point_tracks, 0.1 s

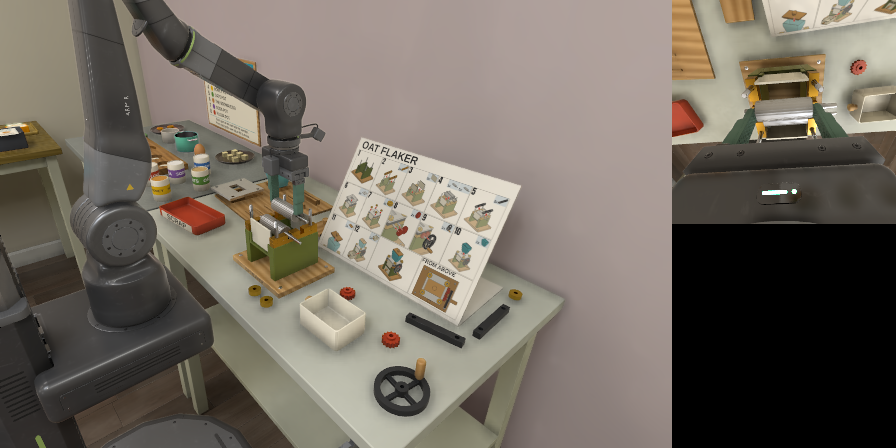R -113 -49 952, -2 88 47, 66 36 -66, 81. Base. Camera 1431, 2 -88 -47
0: (283.3, 149.8, 0.896)
1: (272.4, 194.0, 0.985)
2: (298.5, 208.7, 0.919)
base: (0.000, 0.000, 0.000)

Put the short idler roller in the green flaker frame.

0: (283.6, 150.9, 0.898)
1: (273.9, 195.6, 0.983)
2: (297.3, 208.9, 0.924)
